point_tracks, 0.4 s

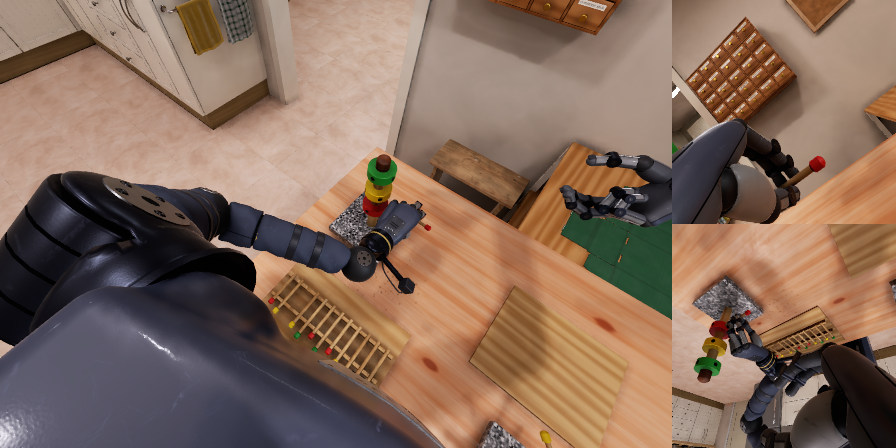R 378 -70 445, -93 -30 19, -11 74 67, 42, tips 15 18 125, 24 76 126, 7 75 125, -9 40 66, -21 39 59. L 195 -13 728, 44 -10 89, -50 79 34, 3, tips 15 -38 125, 24 -56 126, 6 -56 126, -10 -43 56, -22 -42 51. Base. Head 38 59. Camera 762, 0 -51 -86
0: (673.4, 200.1, 0.423)
1: (597.2, 159.4, 0.424)
2: (569.8, 193.7, 0.466)
3: (0.015, 0.018, 0.125)
4: (0.024, 0.076, 0.126)
5: (0.007, 0.075, 0.125)
6: (-0.009, 0.040, 0.066)
7: (-0.021, 0.039, 0.059)
10: (401.8, 222.9, 0.621)
11: (410.4, 221.6, 0.732)
12: (415.9, 214.3, 0.724)
13: (0.015, -0.038, 0.125)
14: (0.024, -0.056, 0.126)
15: (0.006, -0.056, 0.126)
16: (-0.010, -0.043, 0.056)
17: (-0.022, -0.042, 0.051)
base: (0.000, 0.000, 0.000)
head: (0.660, 1.030)

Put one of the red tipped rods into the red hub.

0: (673.4, 200.0, 0.423)
1: (597.2, 159.3, 0.424)
2: (569.8, 193.7, 0.466)
3: (0.015, 0.018, 0.124)
10: (396.8, 225.6, 0.625)
11: (406.7, 223.2, 0.735)
12: (411.5, 216.9, 0.728)
13: (0.016, -0.049, 0.121)
14: (0.022, -0.050, 0.124)
15: (0.005, -0.050, 0.124)
16: (-0.010, -0.042, 0.056)
17: (-0.021, -0.041, 0.052)
